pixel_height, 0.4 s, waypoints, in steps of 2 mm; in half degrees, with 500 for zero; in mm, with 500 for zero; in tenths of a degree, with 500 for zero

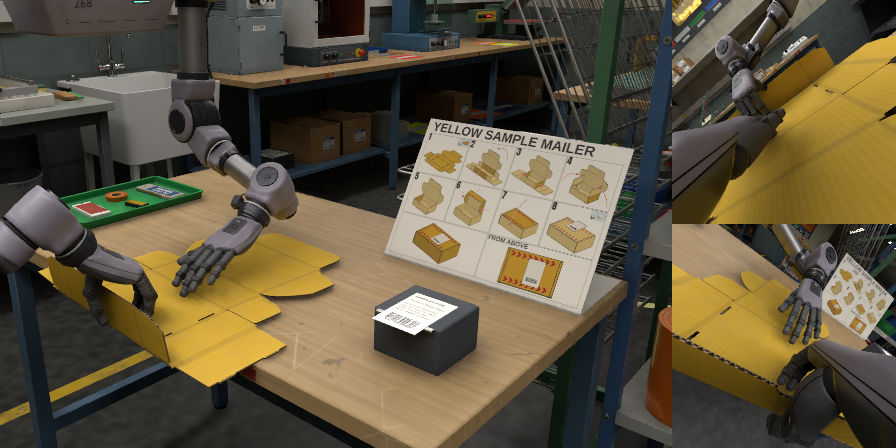R -356 526 1030, -2 100 0, 82 2 58, 39, tips 15 20 124, 23 73 125, 5 74 125, -13 75 121, -34 75 109. L -222 548 1191, -12 98 -17, 61 21 76, 16, tips 56 -104 74, 29 -135 105, 5 -136 117, -20 -140 102, -44 -122 86. Base. Camera 1342, 0 33 94, 100 0 0

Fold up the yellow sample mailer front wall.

R119321401515500487504t500499500i500503500m500501500r500500500l500500500 L249247418503484491510t500500500i501492492m500487489r500496496l500500500 B500500500
